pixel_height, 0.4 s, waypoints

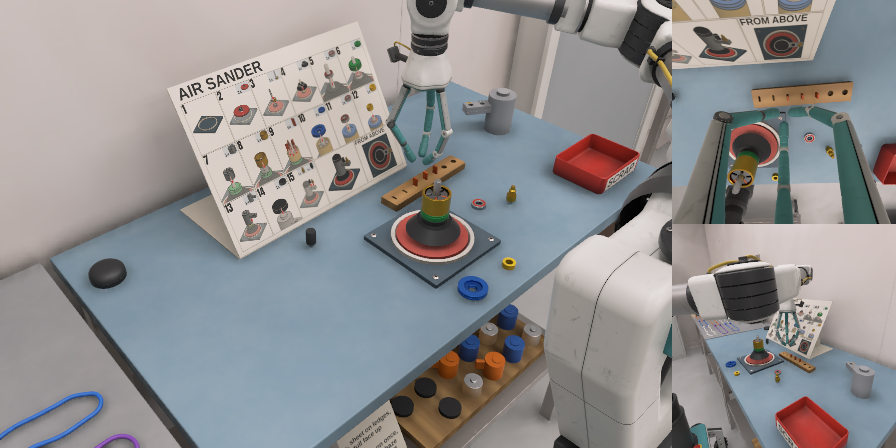R 150 612 978, 1 100 -1, 99 -1 16, 16, tips 0 -14 199, 12 7 199, -12 7 200. Base. Camera 705, -1 62 79, 100 1 0

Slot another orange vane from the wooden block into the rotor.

R416174040501491501499t500501500i500500500m501499500 B500500500
